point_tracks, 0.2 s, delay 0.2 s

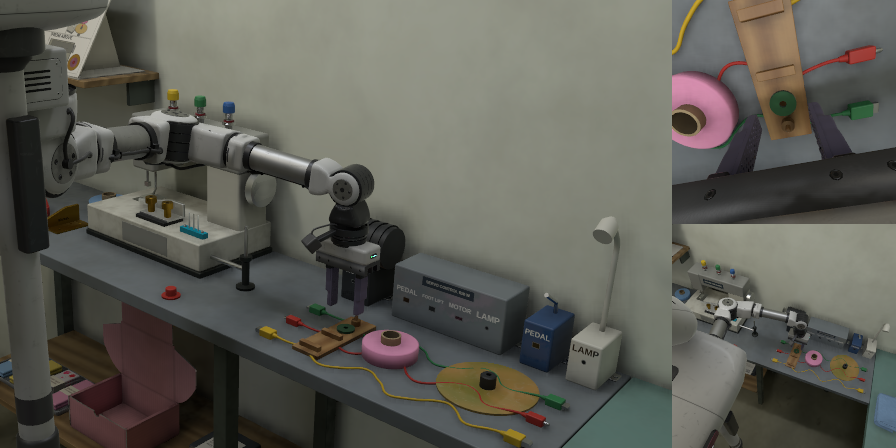R 17 144 1559, -4 95 32, -78 -23 58, 50. Base. Camera 708, 5 -94 -33
0: (347.5, 240.1, 1.520)
1: (359.8, 307.4, 1.538)
2: (329.5, 296.6, 1.579)
base: (0.000, 0.000, 0.000)

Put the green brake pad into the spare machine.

0: (348.2, 250.0, 1.526)
1: (360.0, 317.1, 1.544)
2: (330.0, 305.8, 1.585)
